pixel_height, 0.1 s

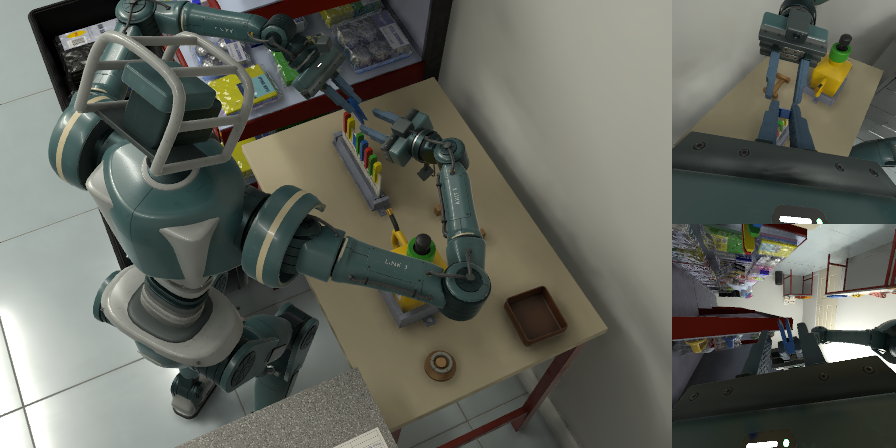R 94 1320 1052, -72 27 63, -60 22 -77, 36. L 50 1289 1077, 72 55 -42, -60 21 -77, 15. Base. Camera 1596, 1 86 52, 100 -1 0

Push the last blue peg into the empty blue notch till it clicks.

R383126286500500500500 L349099306503504506485 B500500500
